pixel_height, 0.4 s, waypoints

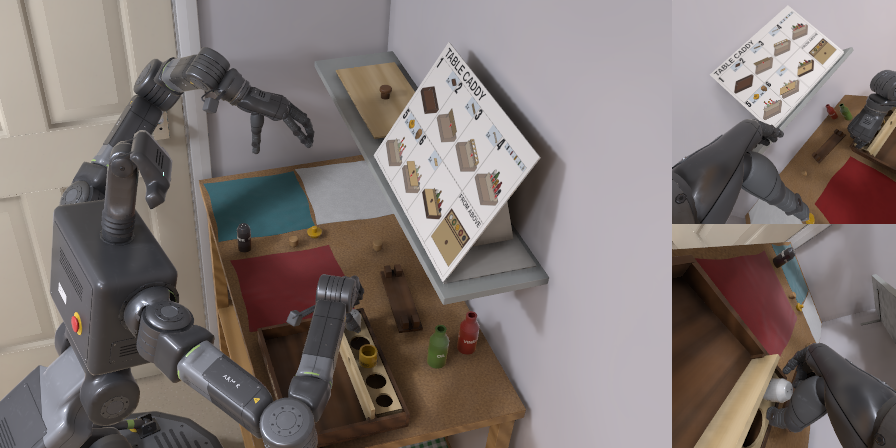R 63 1398 1353, 41 91 11, -28 1 96, 36, tips 15 12 124, 14 81 126, 7 43 73, -10 40 65, -22 39 57. L -93 1076 1543, 26 97 -3, -96 26 10, 96, tips 15 12 123, 21 -106 124, 4 -106 125, -13 -107 122, -28 -104 102. Base. Camera 1468, 1 64 77, 100 -2 0

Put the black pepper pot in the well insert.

R350310085500500500504t500497500i501504500m500500501r500500501l500500502 L281144392 B500500500
